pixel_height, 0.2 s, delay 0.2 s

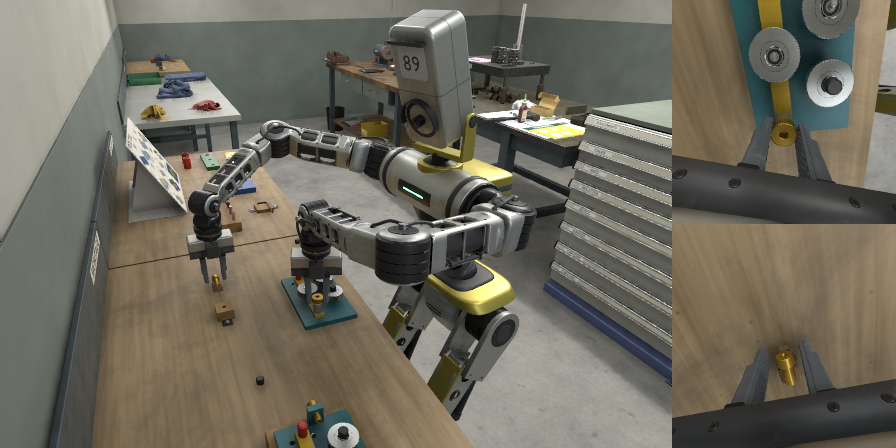R -322 665 1037, 0 100 0, 93 0 36, 35. L -46 627 886, 0 100 1, 100 0 3, 27. Base. Camera 690, 0 44 90, 100 0 0

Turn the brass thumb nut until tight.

R214275024 L316296064500609501473 B500500500
